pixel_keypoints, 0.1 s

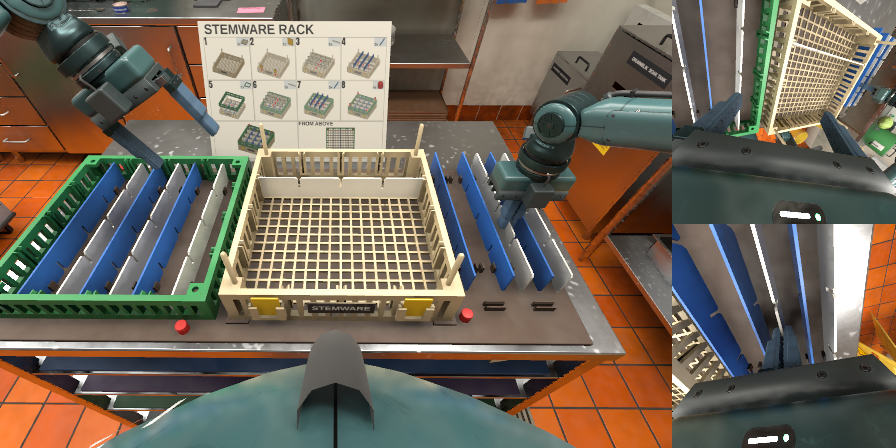R 315 -6 610, 0 67 74, 100 1 0, 2. L -230 -119 490, 50 58 64, 86 -33 -38, 110. Base. Head 0 48. Camera 504, 0 -67 -74

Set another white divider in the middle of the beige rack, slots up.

R700412490666490491674490491 B500500500 E500500
